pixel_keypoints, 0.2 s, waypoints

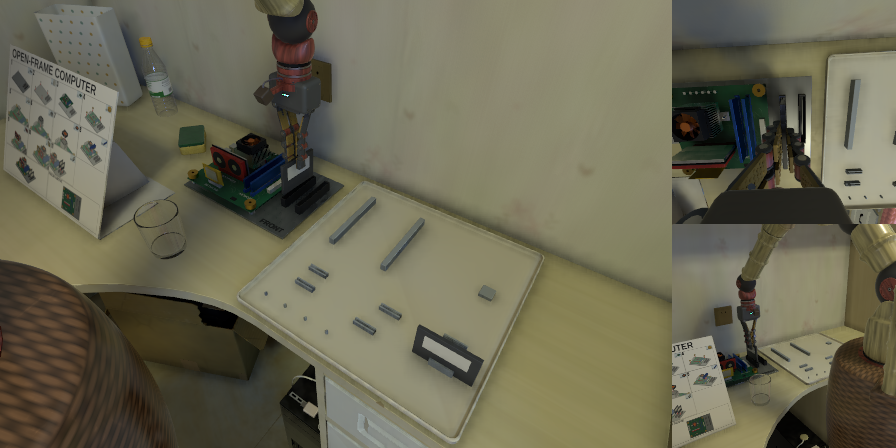R -83 -138 879, -3 77 64, 80 40 -44, 6. Base. Camera 1379, 0 -73 -68

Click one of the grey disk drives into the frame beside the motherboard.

R459326503457402501464406505 B500500500
